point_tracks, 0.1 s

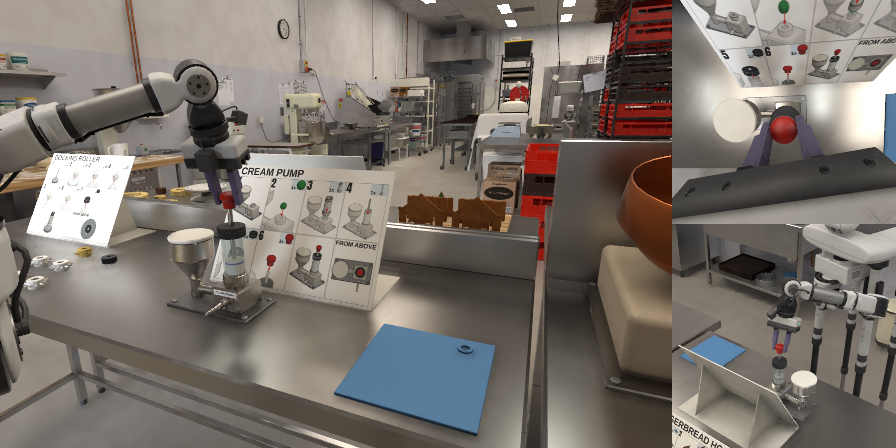R -210 -51 830, 11 84 54, 96 4 -26, 32. Camera 405, -3 -96 -27
0: (211.2, 139.0, 0.766)
1: (215.7, 196.4, 0.837)
2: (239.7, 197.1, 0.824)

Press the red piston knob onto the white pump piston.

0: (211.7, 143.5, 0.768)
1: (211.2, 200.2, 0.842)
2: (245.1, 201.2, 0.823)
